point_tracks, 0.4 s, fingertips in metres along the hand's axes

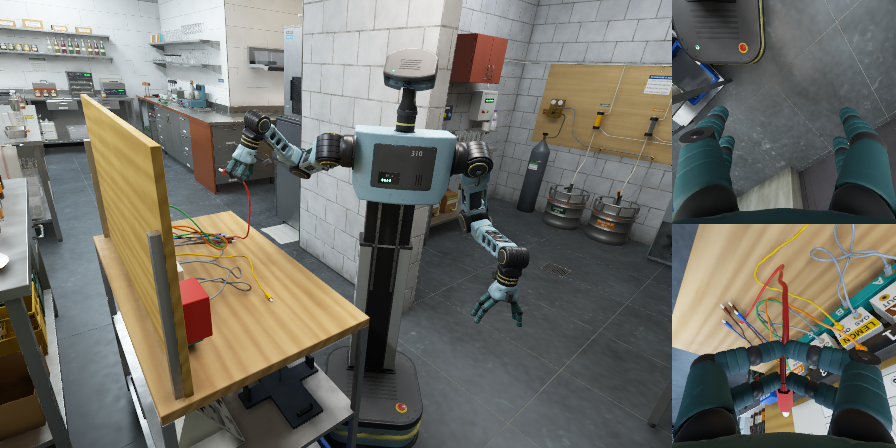R -345 -143 1252, -41 86 31, -16 26 -95, 0, tips 19 -6 108, 19 7 109, -19 9 109, -19 -9 109. L 518 302 1174, -5 92 39, 100 7 -3, 112, tips 19 66 131, 19 -66 131, -19 -66 131, -19 66 131. Base. Camera 1540, 5 -92 -39
0: (246.3, 149.3, 1.215)
1: (236.0, 181.0, 1.262)
2: (233.5, 181.9, 1.243)
3 thumb: (0.019, -0.006, 0.108)
4 index: (0.019, 0.007, 0.109)
5 middle: (-0.019, 0.009, 0.109)
6 ring: (-0.019, -0.009, 0.109)
10: (504.3, 285.1, 1.127)
11: (516.2, 318.4, 1.172)
12: (474.9, 315.1, 1.176)
13 thumb: (0.019, 0.066, 0.131)
14 index: (0.019, -0.066, 0.131)
15 middle: (-0.019, -0.066, 0.131)
16 ring: (-0.019, 0.066, 0.131)
base: (0.000, 0.000, 0.000)

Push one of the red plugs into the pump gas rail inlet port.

0: (245.6, 149.3, 1.218)
1: (235.5, 181.1, 1.264)
2: (233.0, 182.0, 1.245)
3 thumb: (0.019, 0.008, 0.095)
4 index: (0.019, -0.014, 0.086)
5 middle: (-0.019, -0.013, 0.086)
6 ring: (-0.019, 0.013, 0.087)
10: (503.4, 284.4, 1.128)
11: (515.5, 317.7, 1.172)
12: (474.3, 314.6, 1.177)
base: (-0.001, -0.001, 0.000)
